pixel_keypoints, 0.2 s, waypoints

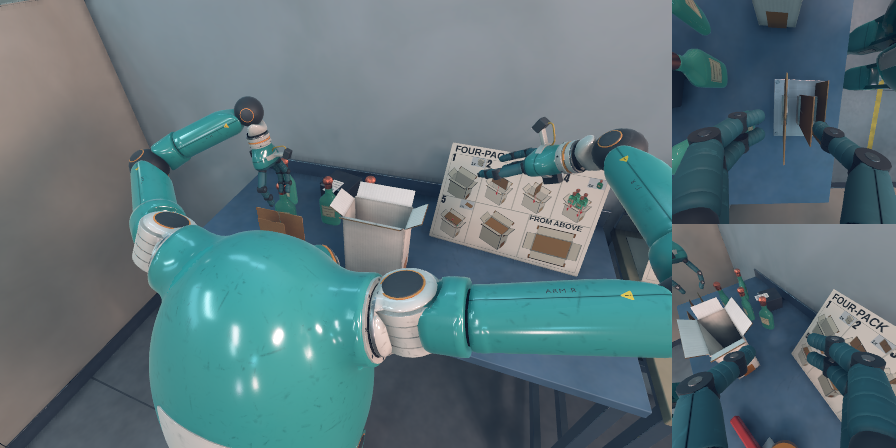R 363 -127 776, -43 -3 90, 84 -38 39, 57, tips 0 -41 146, 12 34 147, -12 34 147. L -164 -88 981, 22 81 54, -39 58 -71, 53, tips 0 41 146, 12 -29 147, -12 -29 147. Base. Camera 1624, -5 -76 -64

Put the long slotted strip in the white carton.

R711405499649422501669408498t500505499i500494499m500494499 L429400501436464513445450497t500488500i500512500m500512500 B500500500
